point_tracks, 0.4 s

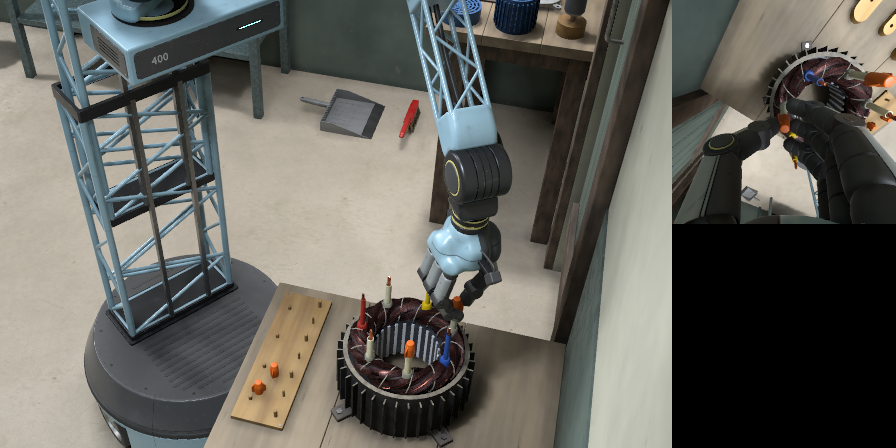R 209 127 1497, -1 74 68, -95 20 -24, 11, tips 0 -17 175, 30 11 176, 0 17 178, -30 11 176. Base. Camera 2140, 1 -73 -68
0: (464.3, 247.0, 1.416)
1: (464.4, 295.0, 1.501)
2: (448.0, 298.9, 1.494)
3: (0.000, -0.017, 0.175)
4: (0.030, 0.011, 0.176)
5: (0.000, 0.017, 0.178)
6: (-0.030, 0.011, 0.176)
base: (0.000, 0.000, 0.000)

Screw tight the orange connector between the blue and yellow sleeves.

0: (464.6, 247.4, 1.416)
1: (462.3, 299.5, 1.494)
2: (451.3, 295.8, 1.500)
3: (0.000, -0.008, 0.171)
5: (0.000, 0.008, 0.175)
